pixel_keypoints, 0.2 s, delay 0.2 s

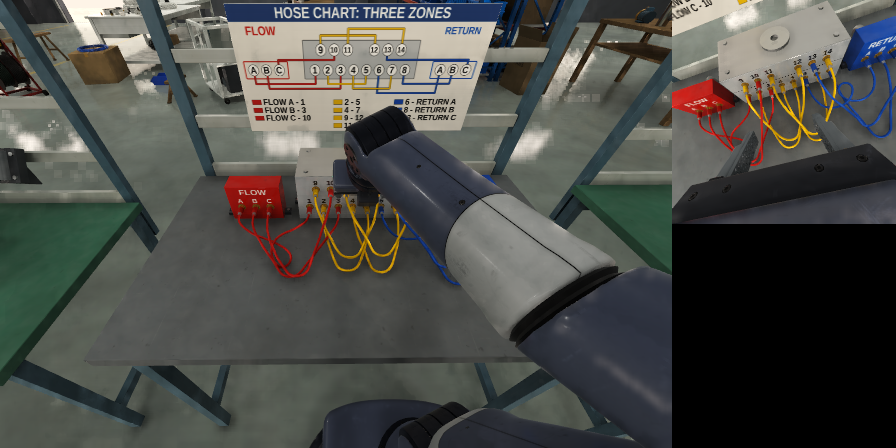R 51 -64 536, 0 13 99, 100 0 0, 80. Base. Head 0 44. Camera 585, 0 -72 -69

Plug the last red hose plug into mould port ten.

R534424477502452483551451481 B500500500 E499500
